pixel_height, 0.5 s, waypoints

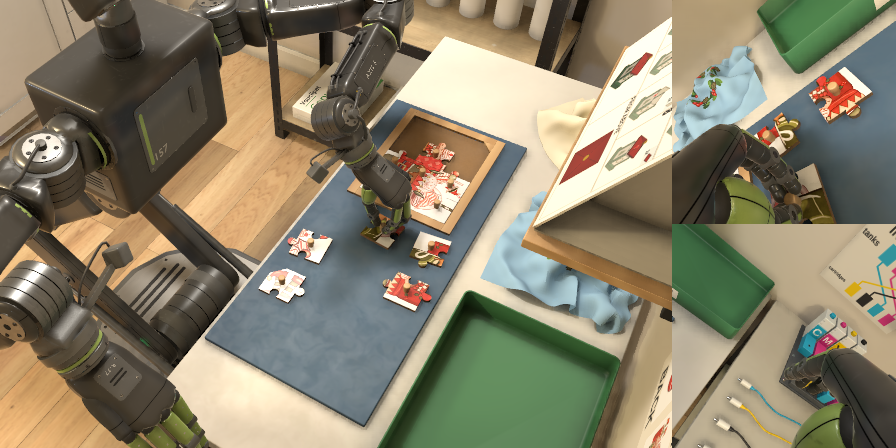R -205 783 344, 0 100 0, 86 0 -50, 96, tips 15 -12 123, 21 106 124, 4 106 125, -13 107 122, -28 104 102. L 89 971 803, 0 100 0, -89 0 46, 5, tips 14 -37 125, 24 -57 126, 6 -58 125, -10 -40 64, -21 -39 57. Base. Camera 1010, 0 77 64, 100 0 0

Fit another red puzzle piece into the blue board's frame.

R157420226 L382215059500500500495t500498499i500503499m500500500r500499499l500500500 B500500500
